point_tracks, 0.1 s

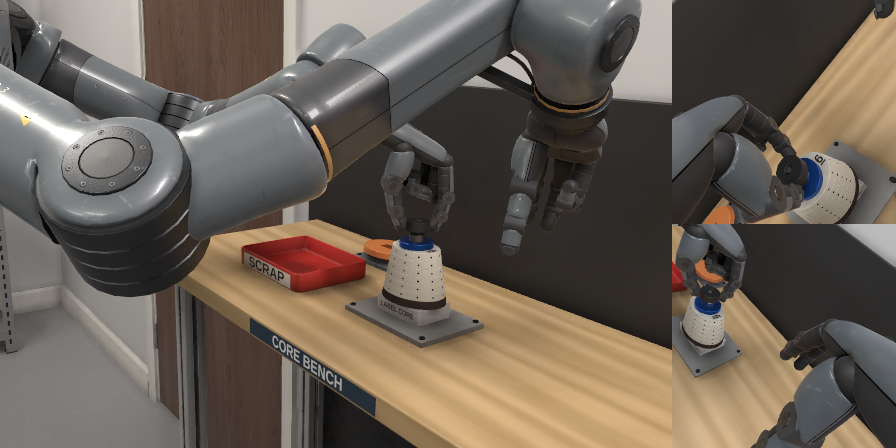R 187 3 682, -16 93 34, 48 -22 85, 91, tips 17 -7 123, 28 100 125, 6 101 125, -13 40 67. L 104 -6 883, -2 97 25, -96 5 -27, 14, tips 15 -25 123, 25 -65 125, 6 -45 64, -13 -42 56. Base. Camera 1210, 2 -97 -25
0: (558.8, 105.4, 0.641)
1: (510.4, 239.3, 0.634)
2: (538.8, 213.6, 0.729)
3: (0.017, -0.007, 0.123)
4: (0.028, 0.100, 0.125)
5: (0.006, 0.101, 0.125)
6: (-0.013, 0.040, 0.067)
10: (421.3, 123.4, 0.853)
11: (404.4, 218.7, 0.878)
12: (429.2, 217.3, 0.888)
13: (0.015, -0.025, 0.123)
14: (0.025, -0.065, 0.125)
15: (0.006, -0.045, 0.064)
16: (-0.013, -0.042, 0.056)
base: (0.000, 0.000, 0.000)

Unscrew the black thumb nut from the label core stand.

0: (558.0, 104.5, 0.640)
1: (509.7, 238.7, 0.633)
2: (538.2, 213.0, 0.728)
4: (0.029, 0.100, 0.125)
6: (-0.013, 0.040, 0.066)
10: (421.3, 123.0, 0.851)
11: (409.0, 218.2, 0.878)
12: (423.9, 217.4, 0.884)
13: (0.019, -0.035, 0.121)
14: (0.024, -0.052, 0.121)
16: (-0.014, -0.043, 0.056)
base: (0.000, 0.000, -0.001)
